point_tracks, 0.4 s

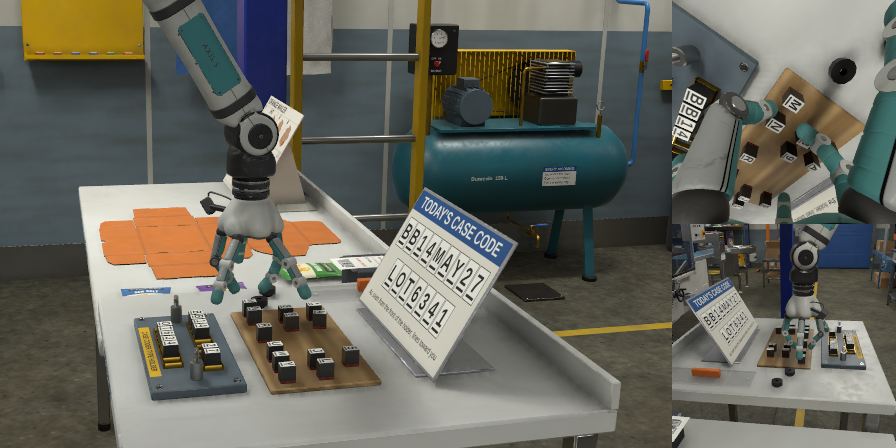R -139 100 1643, -3 97 24, 100 4 -5, 94, tips 0 -24 147, 111 -36 130, 13 18 146, -69 95 129, -111 -36 130. Base. Camera 563, 2 -97 -25
0: (249.8, 213.1, 1.614)
1: (214.6, 283.3, 1.646)
2: (284.2, 286.3, 1.640)
3: (0.000, -0.024, 0.147)
4: (0.111, -0.036, 0.130)
5: (0.013, 0.018, 0.146)
6: (-0.069, 0.095, 0.129)
7: (-0.111, -0.036, 0.130)
base: (0.000, 0.000, 0.000)

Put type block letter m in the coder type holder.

0: (251.6, 214.6, 1.626)
1: (216.7, 284.1, 1.658)
2: (285.6, 287.1, 1.653)
3: (0.000, -0.025, 0.146)
4: (0.112, -0.037, 0.129)
7: (-0.112, -0.037, 0.129)
